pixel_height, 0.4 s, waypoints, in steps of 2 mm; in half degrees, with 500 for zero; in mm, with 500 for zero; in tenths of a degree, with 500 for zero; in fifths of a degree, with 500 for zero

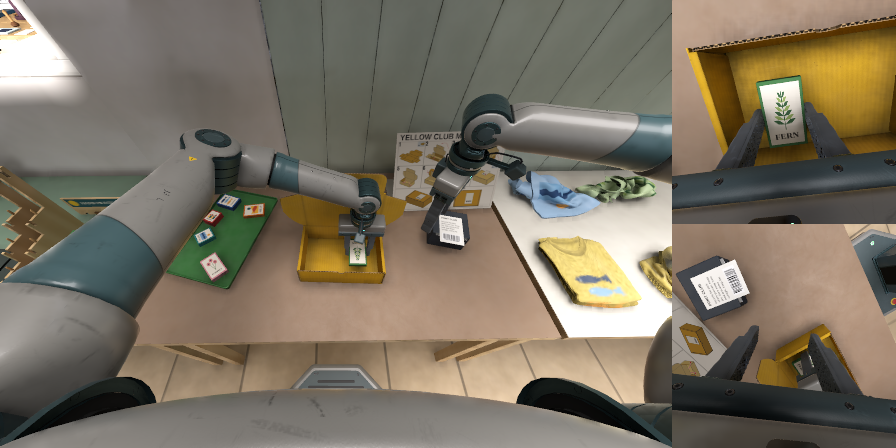R 253 476 378, 0 100 0, -67 0 -74, 72. L 70 681 401, -1 100 -1, -100 -1 3, 57. Base. Head 0 53. Camera 1546, 0 80 60, 100 0 0

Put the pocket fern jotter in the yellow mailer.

R434217535500500500500 L355254417501498499490 B500500500 E501500
